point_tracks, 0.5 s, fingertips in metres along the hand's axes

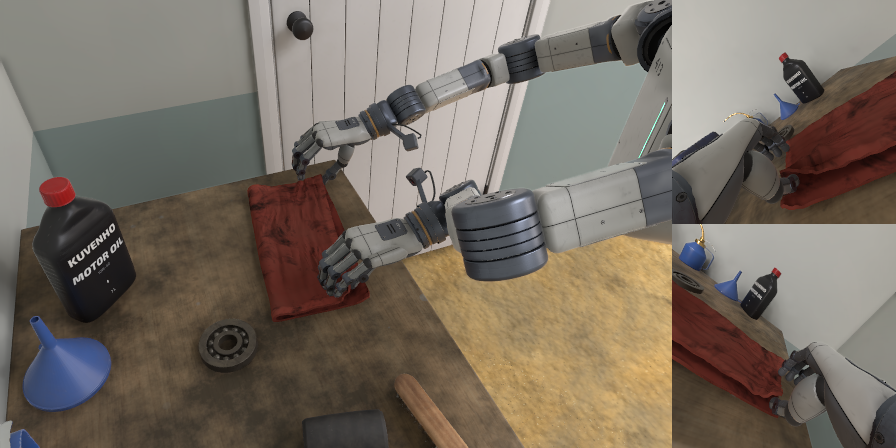R -44 -94 1028, -48 73 48, -83 -21 -51, 34, tips 15 23 124, 21 72 126, 4 72 125, -13 71 122, -28 74 109. L 7 86 826, -49 74 46, 81 19 55, 36, tips 15 -21 124, 21 -73 125, 4 -72 125, -13 -73 121, -28 -74 109. Camera 661, 0 -74 -67
0: (342.4, 124.2, 0.970)
1: (324.0, 178.3, 1.042)
2: (300.3, 171.1, 1.015)
3 thumb: (0.015, 0.023, 0.124)
4 index: (0.021, 0.072, 0.126)
5 middle: (0.004, 0.072, 0.125)
6 ring: (-0.013, 0.071, 0.122)
7 little: (-0.028, 0.074, 0.109)
10: (379.6, 221.2, 0.772)
11: (353.4, 280.5, 0.842)
12: (324.5, 275.7, 0.811)
13 thumb: (0.015, -0.021, 0.124)
14 index: (0.021, -0.073, 0.125)
15 middle: (0.004, -0.072, 0.125)
16 ring: (-0.013, -0.073, 0.121)
17 little: (-0.028, -0.074, 0.109)

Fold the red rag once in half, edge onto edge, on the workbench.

0: (346.8, 120.8, 0.968)
1: (328.6, 175.4, 1.040)
2: (303.8, 167.8, 1.011)
3 thumb: (0.015, 0.021, 0.124)
5 middle: (0.004, 0.072, 0.126)
6 ring: (-0.013, 0.072, 0.122)
7 little: (-0.027, 0.075, 0.109)
10: (386.9, 217.2, 0.770)
11: (360.2, 277.0, 0.841)
12: (331.2, 272.0, 0.809)
14 index: (0.021, -0.072, 0.125)
16 ring: (-0.013, -0.072, 0.121)
17 little: (-0.028, -0.075, 0.109)
